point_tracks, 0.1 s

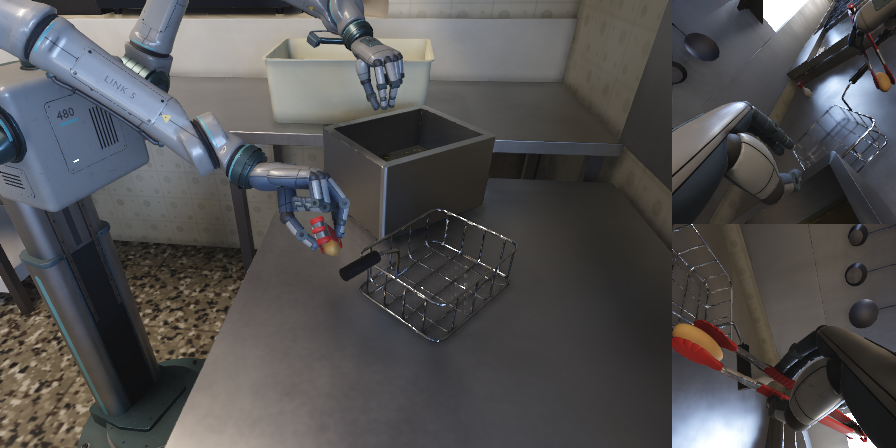R -13 15 637, 42 91 -5, 90 -42 -5, 25, tips 14 25 122, 24 65 122, 7 65 122, -7 28 64, -17 31 56. L 92 -247 893, 22 92 31, -47 -18 86, 27, tips 15 -27 122, 23 -68 123, 6 -69 123, -8 -31 78, -18 -32 70. Camera 592, -2 -84 -55
0: (291.8, 159.0, 0.643)
1: (312.3, 239.9, 0.639)
2: (340.2, 226.9, 0.636)
3: (0.014, 0.025, 0.122)
4: (0.024, 0.065, 0.122)
5: (0.007, 0.065, 0.122)
6: (-0.007, 0.028, 0.064)
7: (-0.017, 0.031, 0.056)
10: (368.6, 39.1, 0.856)
11: (374.0, 102.0, 0.913)
12: (386.8, 100.7, 0.873)
13: (0.015, -0.027, 0.122)
14: (0.023, -0.068, 0.123)
15: (0.006, -0.069, 0.123)
16: (-0.008, -0.031, 0.078)
17: (-0.018, -0.032, 0.070)

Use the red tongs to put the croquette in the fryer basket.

0: (313.1, 144.3, 0.665)
1: (340.4, 219.0, 0.653)
2: (358.3, 210.0, 0.654)
3: (0.015, 0.039, 0.118)
4: (0.022, 0.059, 0.121)
5: (0.006, 0.057, 0.120)
6: (-0.008, 0.029, 0.063)
7: (-0.016, 0.031, 0.057)
10: (368.6, 39.1, 0.856)
11: (373.9, 102.0, 0.914)
12: (386.8, 100.7, 0.873)
13: (0.015, -0.026, 0.122)
15: (0.007, -0.069, 0.122)
17: (-0.018, -0.032, 0.071)
